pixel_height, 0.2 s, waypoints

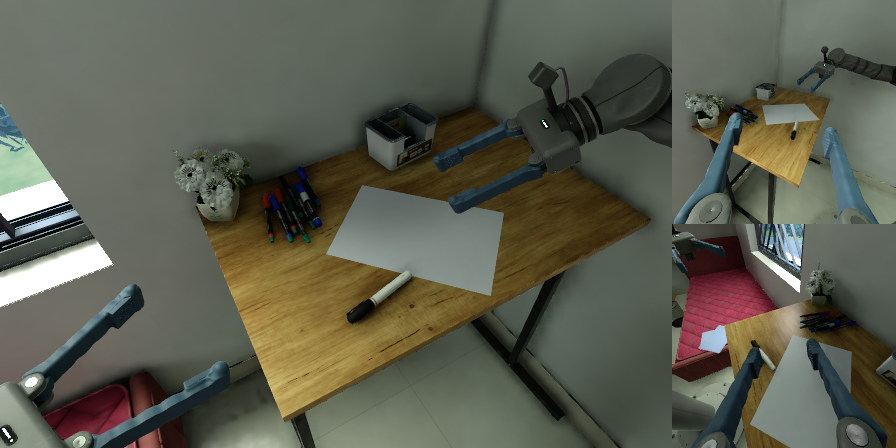R 148 406 487, -87 49 -3, -10 -12 99, 71. L -191 365 217, 59 18 79, 79 8 -61, 124. Camera 590, -5 71 71, 100 7 0

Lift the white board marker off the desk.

R439198160504483483495 L171336225
